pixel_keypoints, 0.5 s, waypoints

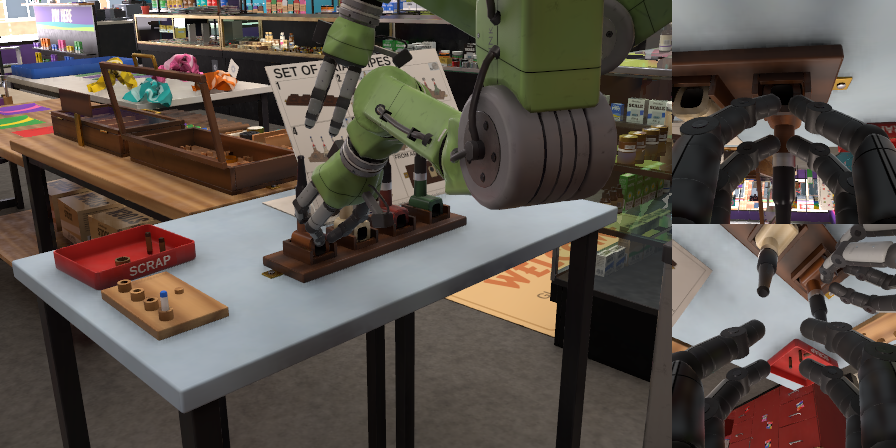R -17 -154 1069, -32 89 33, -7 32 -94, 26, tips 18 -21 147, 18 20 146, -18 20 147, -18 -20 147. L -21 3 1039, -35 57 74, -81 21 -55, 5, tips 18 11 147, 18 -10 146, -18 -10 146, -18 10 146. Base. Camera 401, -3 -95 -32

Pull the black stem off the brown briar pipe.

R478283475454397473451406476t500501500i500500500m500501500r500500500 L515440505476519503492512506t500500500i500500500m500500500r500500500 B500500500
